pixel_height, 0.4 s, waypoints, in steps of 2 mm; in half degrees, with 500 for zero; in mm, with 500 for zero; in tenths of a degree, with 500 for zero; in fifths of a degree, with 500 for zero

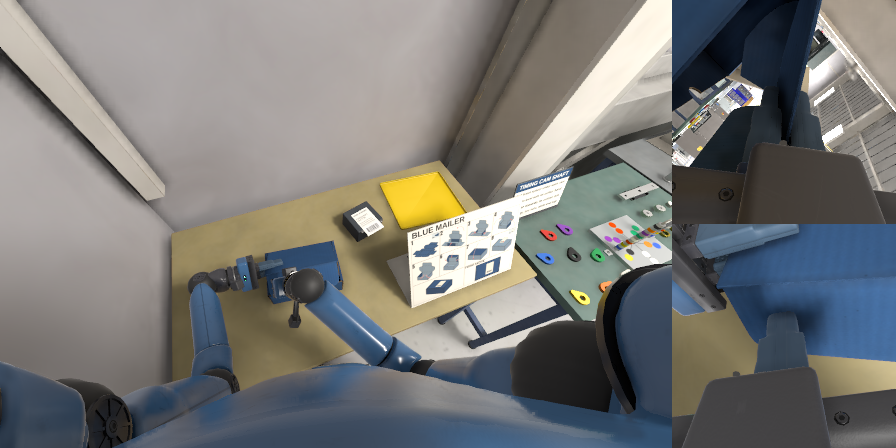R -159 734 280, -43 84 33, 89 31 34, 0. L -183 759 354, 90 20 37, -7 -80 60, 10. Base. Head -6 56. Camera 1759, 0 83 56, 100 0 0

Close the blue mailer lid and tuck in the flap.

R283282496504501499500 L279266497508500499490 B500500500 E501500
